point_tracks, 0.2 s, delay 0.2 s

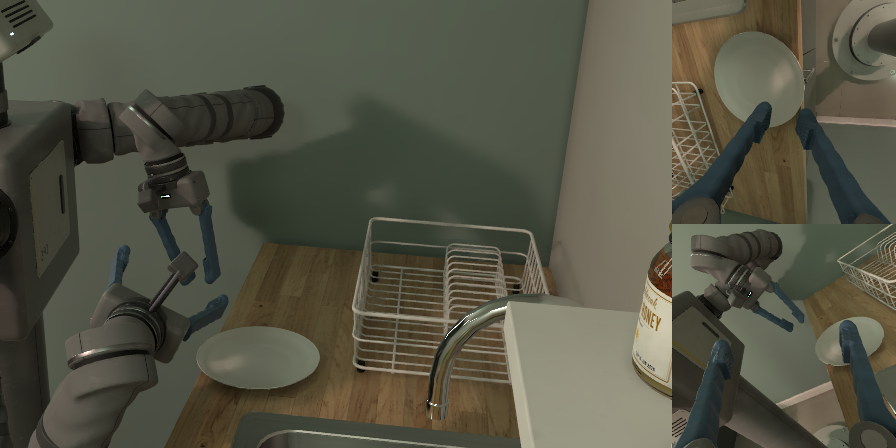R -213 76 1118, 5 -26 97, 89 46 8, 124. L -217 78 1386, 23 92 31, -91 9 41, 30. Camera 749, 5 -93 -37
0: (144.3, 315.9, 1.003)
1: (117.7, 256.7, 1.113)
2: (219.2, 307.6, 1.124)
10: (176.4, 201.7, 1.349)
11: (184.5, 273.1, 1.396)
12: (211.4, 271.1, 1.376)

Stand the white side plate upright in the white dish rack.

0: (144.3, 315.9, 1.003)
1: (117.7, 256.7, 1.113)
2: (219.1, 307.6, 1.124)
10: (166.1, 250.9, 1.358)
11: (179.7, 320.6, 1.403)
12: (208.9, 312.6, 1.395)
